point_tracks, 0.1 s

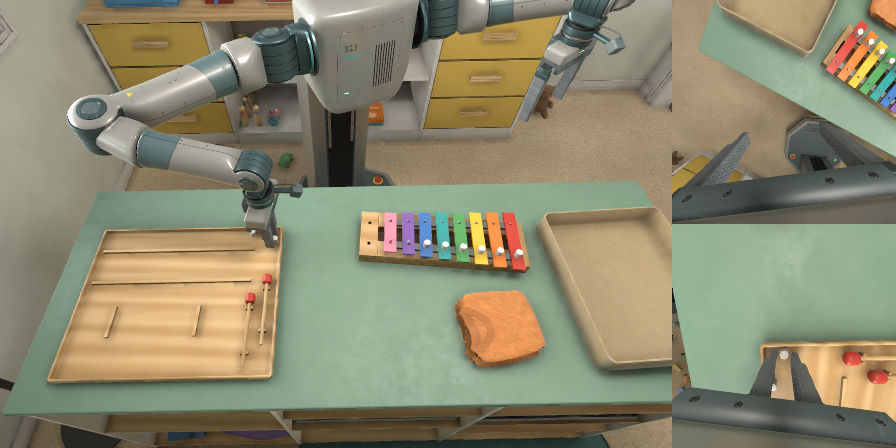R -169 37 1018, 1 57 82, -15 81 -56, 25. L 516 -300 970, 1 57 82, -79 51 -34, 128. Base. Camera 1658, -1 -57 -82
0: (263.2, 209.8, 0.919)
1: (272.6, 230.0, 1.031)
2: (268.4, 244.3, 1.005)
10: (563.8, 58.7, 0.872)
11: (522.7, 115.1, 0.945)
12: (559.0, 91.4, 0.995)
base: (0.000, 0.000, 0.000)

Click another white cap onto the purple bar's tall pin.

0: (262.6, 209.9, 0.919)
1: (271.8, 232.6, 1.026)
2: (269.1, 241.8, 1.010)
10: (563.9, 58.8, 0.871)
11: (522.8, 115.2, 0.944)
12: (559.0, 91.5, 0.995)
